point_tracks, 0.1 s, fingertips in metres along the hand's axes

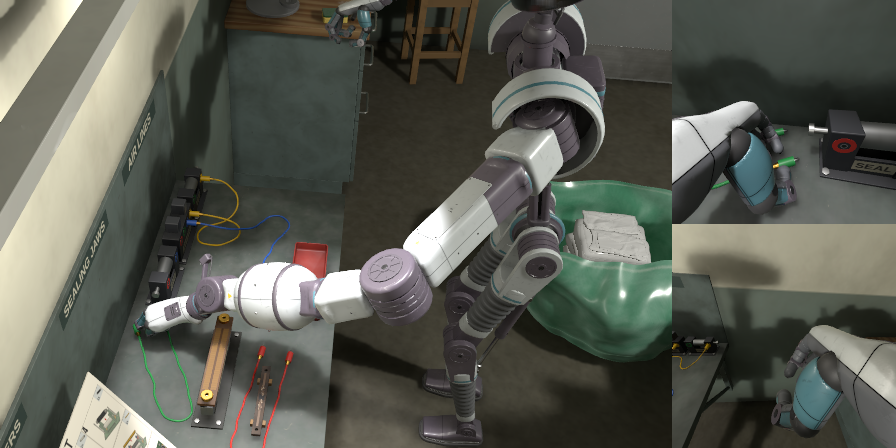R 27 -532 2230, -22 93 31, -92 -30 25, 11, tips 24 36 134, 26 81 135, 9 54 93. L -422 246 1839, -23 37 90, 92 -23 33, 11, tips 24 -36 133, 26 -81 135, 9 -54 92. Base. Camera 1464, 5 -73 -68
0: (353.1, 3.6, 2.193)
1: (348.8, 45.8, 2.226)
2: (339.3, 43.4, 2.234)
3 thumb: (0.024, 0.036, 0.134)
4 index: (0.026, 0.081, 0.135)
5 middle: (0.009, 0.054, 0.093)
10: (164.3, 310.0, 1.731)
11: (169.4, 321.3, 1.844)
12: (156.9, 324.7, 1.834)
13 thumb: (0.024, -0.036, 0.133)
14 index: (0.026, -0.081, 0.135)
15 middle: (0.009, -0.054, 0.092)
base: (0.000, 0.000, 0.000)

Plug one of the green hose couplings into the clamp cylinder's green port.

0: (353.1, 3.7, 2.193)
1: (348.9, 45.9, 2.226)
2: (339.2, 43.4, 2.234)
4 index: (0.026, 0.080, 0.136)
5 middle: (0.009, 0.054, 0.092)
10: (164.7, 312.2, 1.737)
11: (169.7, 323.3, 1.850)
12: (157.3, 326.8, 1.840)
